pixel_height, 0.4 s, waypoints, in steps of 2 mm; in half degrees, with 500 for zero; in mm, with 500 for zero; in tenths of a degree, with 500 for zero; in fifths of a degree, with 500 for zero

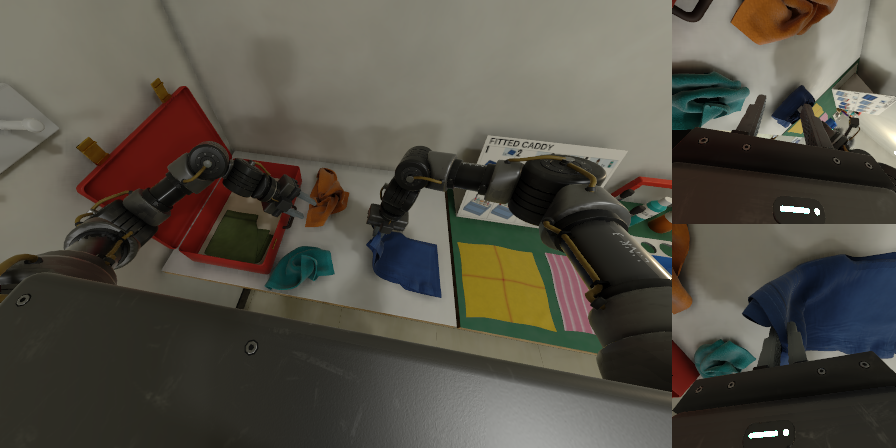R 139 646 368, -11 99 2, 98 12 -17, 11. L -92 566 408, 64 76 11, 68 -62 39, 49. Base. Head 10 58. Camera 1546, 0 85 53, 100 0 0

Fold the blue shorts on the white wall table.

R394229468502500516494 L305208490500500500500 B500500500
